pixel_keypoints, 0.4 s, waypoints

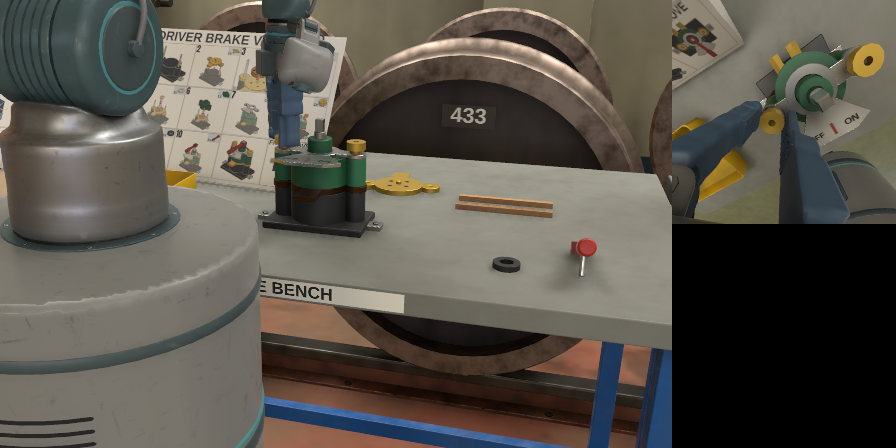R -74 -132 1159, -1 95 32, 39 30 -87, 28. Camera 1251, 1 -94 -33

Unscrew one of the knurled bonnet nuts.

R454254503439367502471375507
